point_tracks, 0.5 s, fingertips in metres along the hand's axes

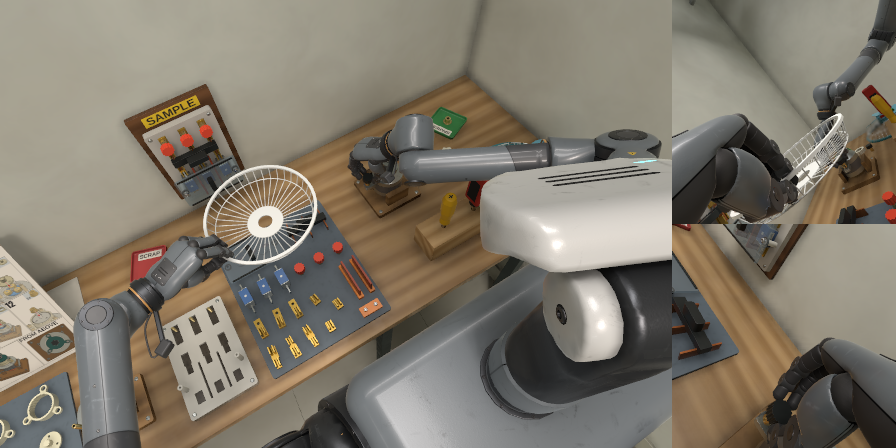R 77 -115 1012, 9 49 86, -80 -48 36, 23, tips 14 27 123, 25 67 124, 6 67 124, -13 41 66. L -214 61 794, 50 -12 86, -40 84 35, 0, tips 17 -42 123, 24 -54 124, 6 -51 124, -14 -43 57. Base. Camera 928, -9 -49 -87
0: (365.4, 142.7, 0.908)
1: (374.0, 179.3, 1.004)
2: (359.4, 171.5, 1.019)
3 thumb: (0.014, 0.027, 0.123)
4 index: (0.025, 0.067, 0.124)
5 middle: (0.006, 0.067, 0.124)
6 ring: (-0.013, 0.041, 0.066)
10: (169.6, 268.8, 0.691)
11: (220.8, 259.6, 0.798)
12: (224.1, 251.0, 0.791)
13 thumb: (0.017, -0.042, 0.123)
14 index: (0.024, -0.054, 0.124)
15 middle: (0.006, -0.051, 0.124)
16 ring: (-0.014, -0.043, 0.057)
base: (0.000, 0.000, 0.000)

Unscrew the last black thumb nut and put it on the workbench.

0: (364.8, 142.9, 0.907)
1: (372.9, 179.3, 1.004)
2: (359.4, 172.0, 1.018)
3 thumb: (0.017, 0.027, 0.123)
4 index: (0.025, 0.063, 0.124)
5 middle: (0.006, 0.063, 0.124)
10: (168.3, 270.0, 0.690)
11: (219.8, 260.5, 0.796)
12: (223.2, 251.6, 0.789)
13 thumb: (0.027, -0.088, 0.091)
14 index: (0.021, -0.022, 0.102)
15 middle: (0.006, -0.023, 0.101)
